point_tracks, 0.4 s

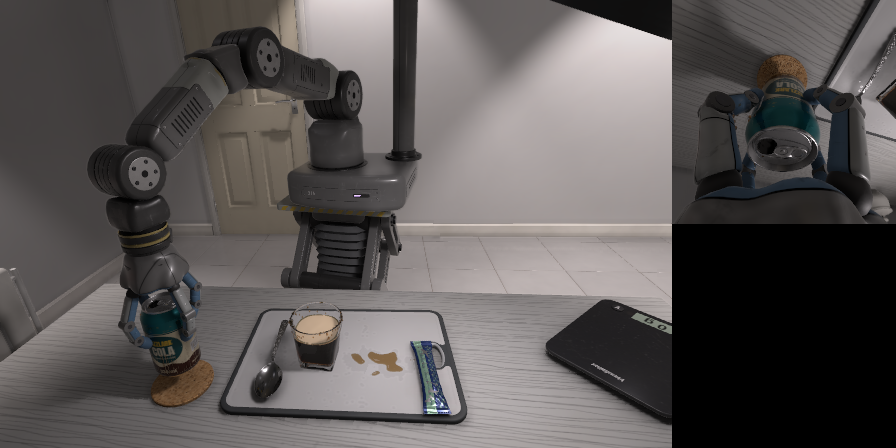R -242 148 535, 5 93 38, 85 16 -51, 58, tips 0 -37 123, 35 0 123, 0 35 123, -36 0 123. Camera 440, -6 -92 -38
0: (148.5, 250.4, 0.490)
1: (152.6, 316.7, 0.555)
2: (185.8, 332.7, 0.515)
3: (0.000, -0.037, 0.123)
4: (0.035, 0.000, 0.123)
5: (0.000, 0.035, 0.123)
6: (-0.036, 0.000, 0.123)

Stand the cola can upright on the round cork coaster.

0: (150.9, 269.5, 0.502)
1: (157.4, 333.7, 0.563)
2: (183.9, 347.3, 0.531)
3: (0.000, -0.014, 0.116)
4: (0.004, 0.000, 0.111)
5: (0.000, 0.005, 0.111)
6: (-0.005, 0.000, 0.111)
